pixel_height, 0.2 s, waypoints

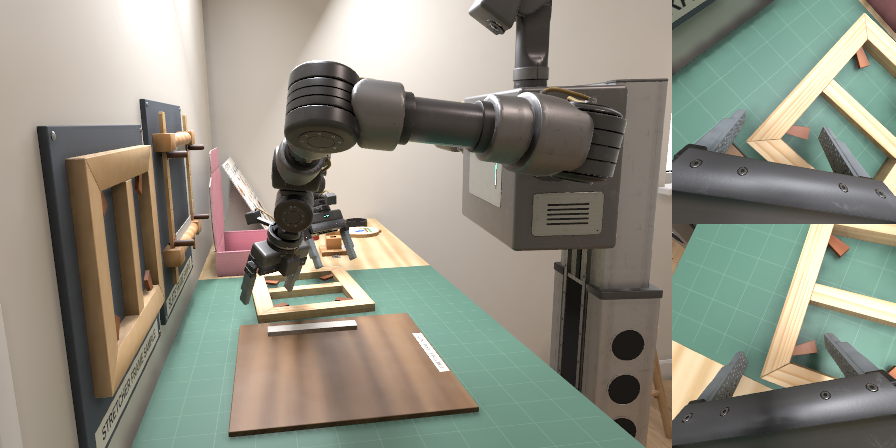R -10 338 1271, 32 88 -35, -74 0 -68, 104. L -148 337 1032, -32 88 34, 73 0 68, 99. Base. Camera 388, 0 19 98, 100 3 0

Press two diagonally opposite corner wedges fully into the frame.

R335266031501501500497 L267299031500499499500 B500500500
